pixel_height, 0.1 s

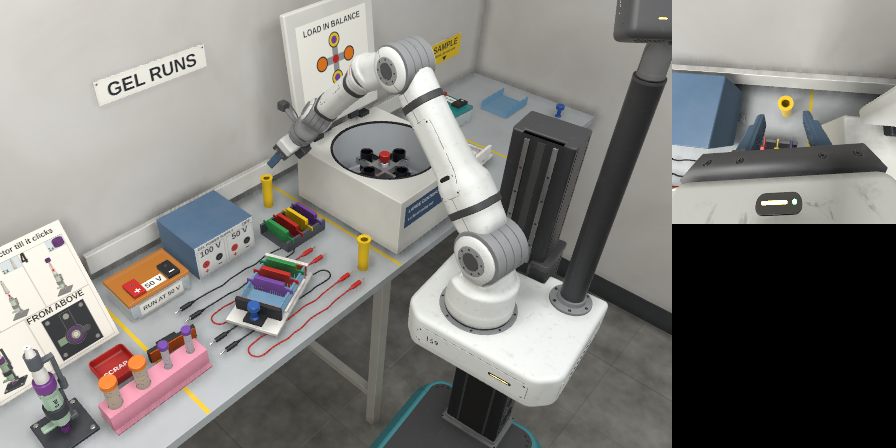R -154 924 1423, -50 79 35, 56 -1 83, 53. Base. Camera 1117, 0 63 78, 100 0 0

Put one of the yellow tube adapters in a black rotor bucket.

R270162162501495502500 B500500500
